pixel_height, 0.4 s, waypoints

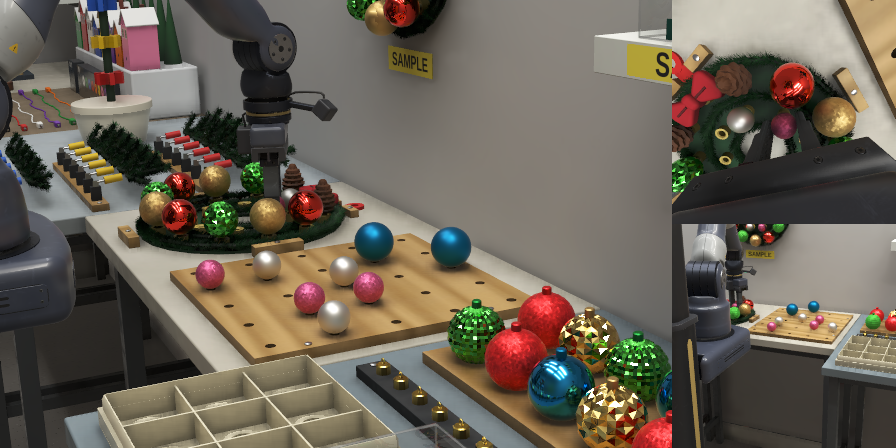R -105 391 1553, 0 100 0, 1 0 -100, 34. Base. Camera 423, -1 26 96, 100 4 0

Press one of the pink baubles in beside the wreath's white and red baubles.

R273205029500500500497 B501500500
